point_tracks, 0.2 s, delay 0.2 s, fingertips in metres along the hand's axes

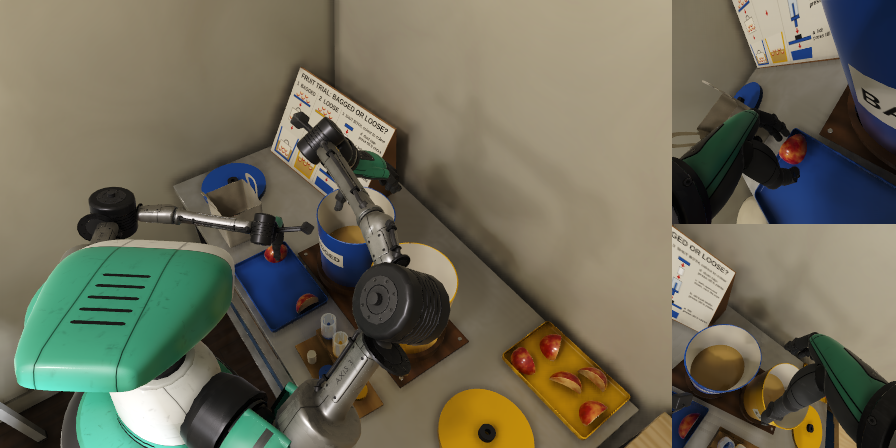R 54 -62 1010, 1 67 75, 82 -43 37, 96, tips 15 -12 123, 21 106 124, 4 106 125, -13 107 122, -28 104 102. L -158 61 1337, 0 66 75, 7 75 -66, 50, tips 15 -14 124, 24 -79 126, 7 -79 126, -10 -40 66, -22 -39 59. Base. Camera 1898, 0 -65 -76
0: (363.4, 147.0, 0.920)
1: (338.3, 204.4, 0.989)
2: (383.8, 181.4, 1.031)
3 thumb: (0.015, -0.012, 0.123)
4 index: (0.021, 0.106, 0.124)
5 middle: (0.004, 0.106, 0.125)
6 ring: (-0.013, 0.107, 0.122)
7 little: (-0.028, 0.104, 0.102)
10: (272.3, 216.0, 1.247)
11: (276.6, 255.9, 1.314)
12: (276.7, 235.7, 1.360)
13 thumb: (0.015, -0.014, 0.124)
14 index: (0.024, -0.079, 0.126)
15 middle: (0.007, -0.079, 0.126)
16 ring: (-0.010, -0.040, 0.066)
17 little: (-0.022, -0.039, 0.059)
base: (0.000, 0.000, 0.000)

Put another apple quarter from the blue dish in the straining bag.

0: (363.4, 147.0, 0.920)
1: (338.3, 204.4, 0.988)
2: (383.8, 181.4, 1.031)
10: (270.7, 217.3, 1.272)
11: (276.4, 256.2, 1.339)
12: (273.9, 236.7, 1.385)
13 thumb: (0.015, -0.013, 0.124)
17 little: (-0.021, -0.039, 0.059)
